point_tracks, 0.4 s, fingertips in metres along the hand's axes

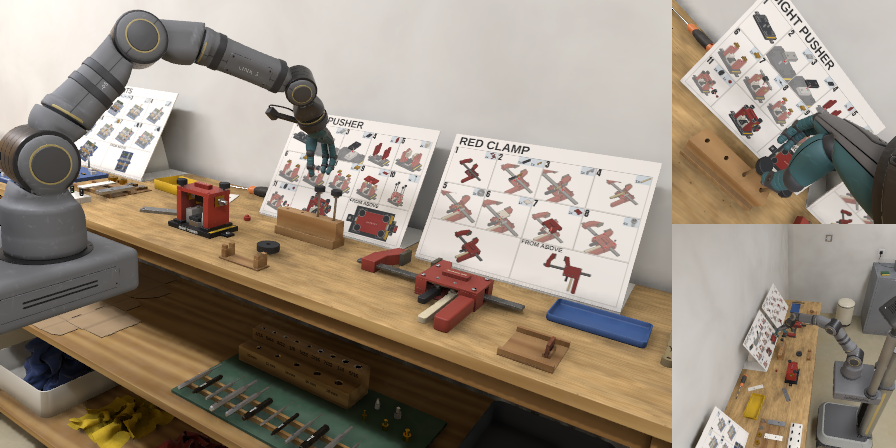R -38 -121 1295, -7 96 28, 55 -19 81, 42, tips 12 12 104, 20 67 105, 5 66 105. Base. Camera 422, 7 -96 -28
0: (321.4, 115.8, 1.262)
1: (309.9, 171.2, 1.270)
2: (325.8, 167.9, 1.320)
3 thumb: (0.012, 0.012, 0.104)
4 index: (0.020, 0.067, 0.105)
5 middle: (0.005, 0.066, 0.105)
base: (0.000, 0.000, 0.000)

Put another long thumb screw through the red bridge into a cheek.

0: (324.5, 117.9, 1.261)
1: (312.8, 173.3, 1.269)
2: (328.8, 170.0, 1.319)
base: (0.000, 0.000, 0.001)
